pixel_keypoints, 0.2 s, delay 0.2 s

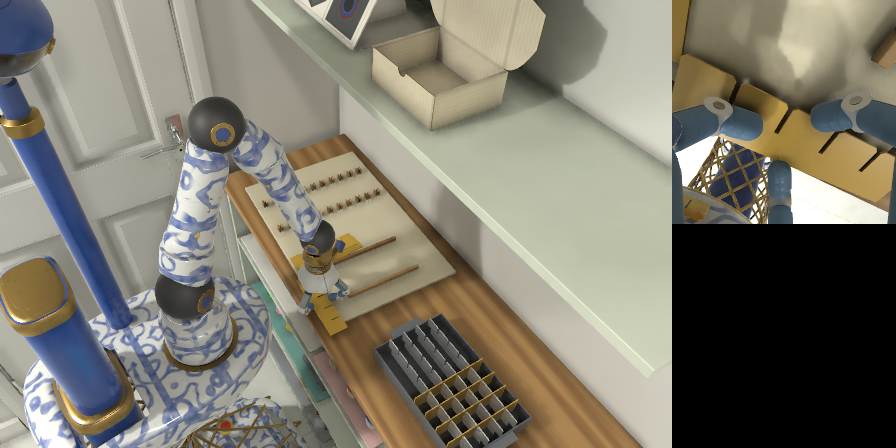R -41 180 1367, -1 61 79, 46 71 -54, 40, tips 0 -24 131, 27 12 133, -27 12 133. Base. Camera 1126, -1 -70 -72

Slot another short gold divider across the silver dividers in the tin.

R482566491479597489487619494i492498497m508499498 B500500500
